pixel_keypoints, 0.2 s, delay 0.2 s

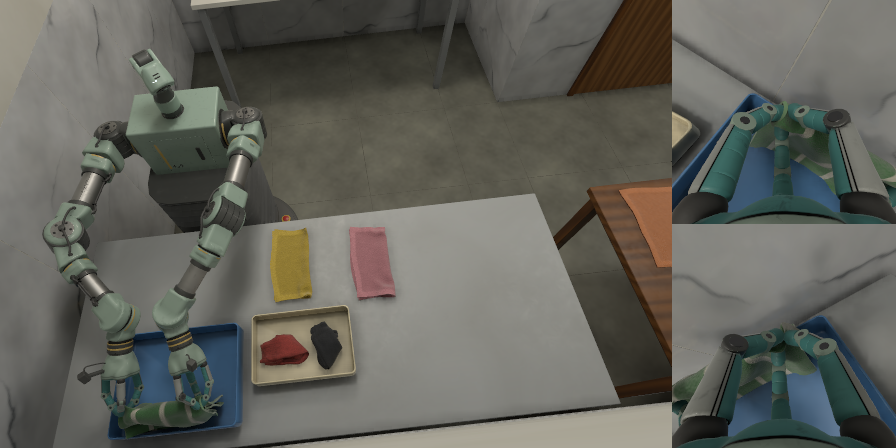R -552 477 1001, 0 100 1, -51 -1 86, 6, tips 0 -9 145, 4 6 147, -17 1 143. L -347 455 999, 31 95 1, -47 17 -87, 4, tips 0 12 145, 4 -1 145, -10 -9 144. Base. Camera 2029, -5 -48 -88

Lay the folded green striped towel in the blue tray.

R291710523291782517290775523t500518489i475482477m526494486 L354702522363772516372762522t500482489i476512480m520515485 B500500500
